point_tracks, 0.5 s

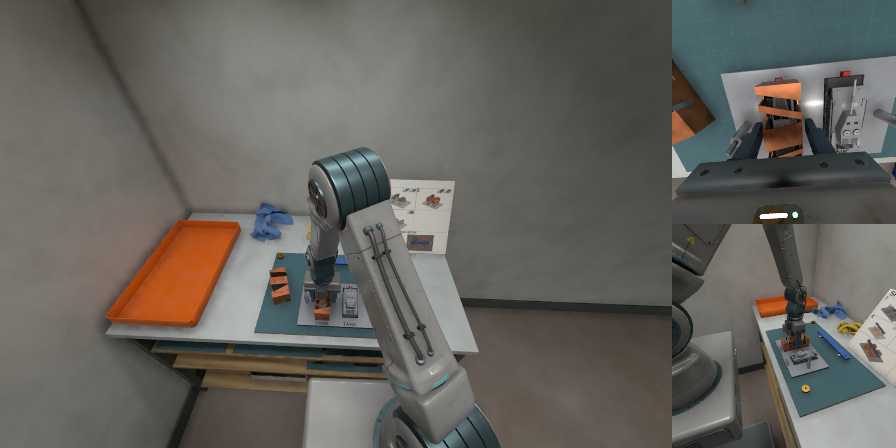R -41 248 820, 0 73 69, 100 4 -4, 59. Base. Camera 1594, 0 -73 -69
0: (321.5, 276.2, 0.738)
1: (311.1, 296.4, 0.821)
2: (334.6, 297.5, 0.818)
base: (0.000, 0.000, 0.000)

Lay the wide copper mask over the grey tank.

0: (316.1, 254.0, 0.673)
1: (302.5, 278.4, 0.756)
2: (333.7, 279.2, 0.754)
